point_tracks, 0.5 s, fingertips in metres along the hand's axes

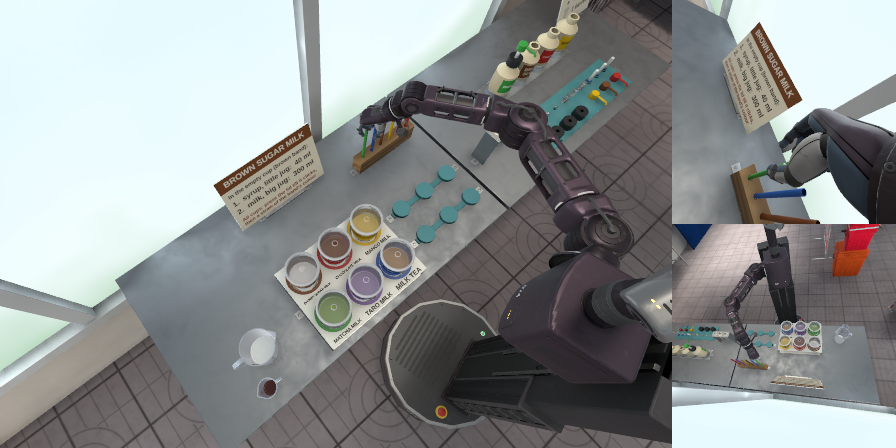R 97 -260 1130, -1 38 92, -96 -25 9, 15, tips 13 20 104, 13 58 105, 5 36 63, -8 33 55, -18 32 50. Base. Camera 1186, 2 -38 -93
0: (372.3, 107.1, 1.019)
1: (373.9, 135.6, 1.129)
2: (362.4, 132.9, 1.132)
3 thumb: (0.013, 0.020, 0.104)
4 index: (0.013, 0.058, 0.105)
5 middle: (0.005, 0.036, 0.063)
6 ring: (-0.008, 0.033, 0.055)
7 little: (-0.018, 0.032, 0.050)
base: (0.000, 0.000, 0.000)

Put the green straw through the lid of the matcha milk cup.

0: (369.4, 96.8, 1.026)
1: (370.8, 126.6, 1.135)
2: (359.9, 122.3, 1.140)
4 index: (0.013, 0.059, 0.105)
7 little: (-0.018, 0.033, 0.050)
